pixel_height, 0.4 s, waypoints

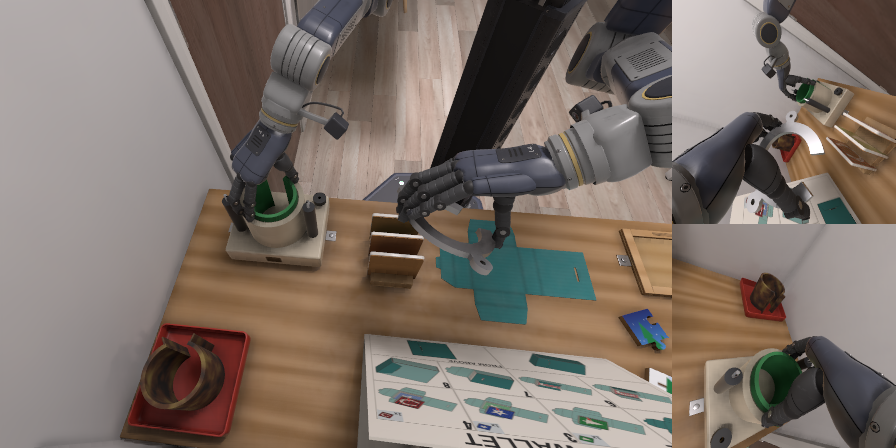R -127 499 351, -1 100 1, -72 0 -69, 94, tips 15 -8 124, 24 101 125, 5 100 125, -10 43 56, -22 41 51. L 141 389 228, -33 90 -29, 91 22 -35, 96, tips 15 23 118, 21 -110 122, 4 -110 123, -13 -106 122, -27 -101 104. Base. Camera 640, -2 86 50, 100 2 0

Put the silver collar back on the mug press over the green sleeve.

R267184170500500500502t500496499i500504499m501507500r500497507l500498505 L447220252t498490503i497514504m501506501r501506502l500499499 B500500500
